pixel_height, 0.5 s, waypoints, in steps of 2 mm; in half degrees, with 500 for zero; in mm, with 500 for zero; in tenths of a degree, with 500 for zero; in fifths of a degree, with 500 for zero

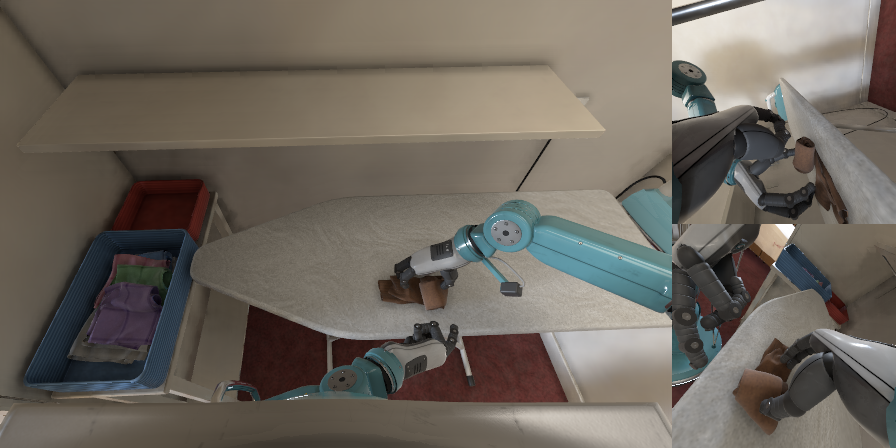R 186 580 263, 10 99 -1, -99 10 14, 63, tips 15 8 124, 21 86 125, 4 86 125. L 158 565 182, 20 50 84, -98 14 15, 0, tips 32 -78 94, 29 -110 121, 5 -40 64. Base. Head 0 54. Camera 1503, 0 81 58, 100 0 0

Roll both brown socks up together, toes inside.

R409280462501500510499t500500500i500500500m500500500 Lt500500500i500500500m500501500 B500500500
